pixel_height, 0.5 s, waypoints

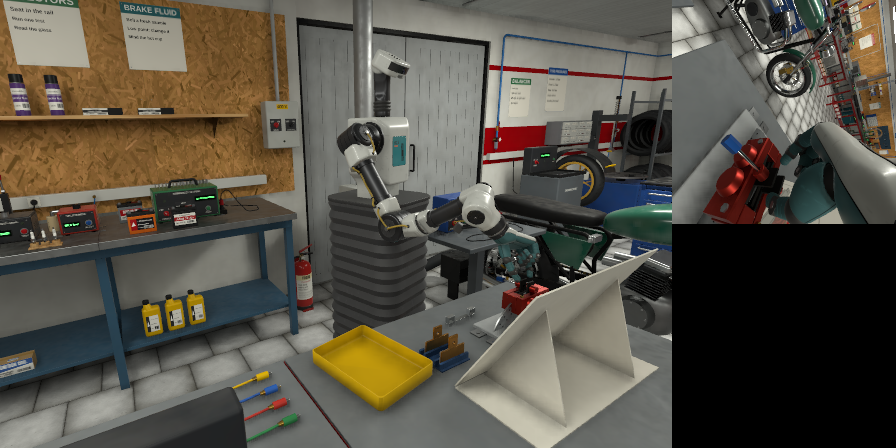R 489 398 938, 23 89 -39, 87 0 50, 23, tips 15 20 124, 15 73 125, 6 43 74, -10 40 66, -21 39 60. Base. Camera 533, -1 25 97, 100 3 0

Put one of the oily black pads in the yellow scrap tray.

R522279121499500500500t500500500i500500500m500500500r500500500l501500499 B500500500
